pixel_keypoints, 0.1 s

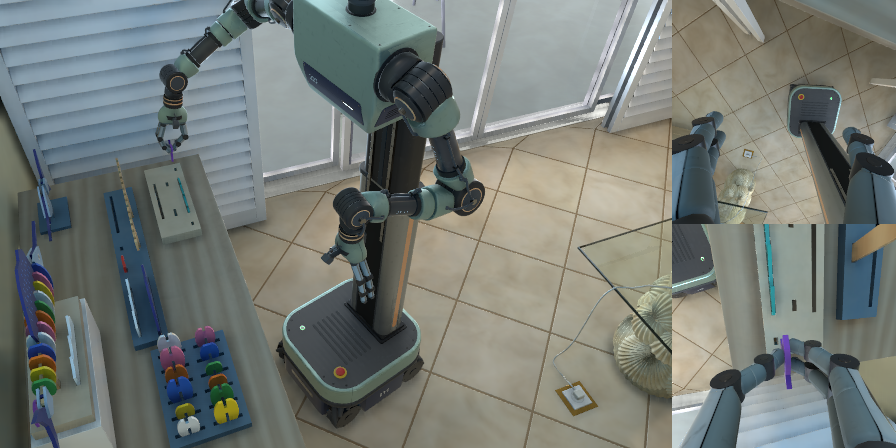R -532 -251 1958, -17 81 56, -91 9 -41, 1, tips 0 -7 144, 12 11 147, -12 11 146. L 31 128 1489, -3 70 72, -60 -58 54, 126, tips 0 75 145, 12 -74 147, -12 -74 147. Base. Camera 1375, 3 -70 -72

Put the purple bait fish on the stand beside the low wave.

R336333502338383501334384503t500508496i500489495m500489495 L513526500494548500530604500
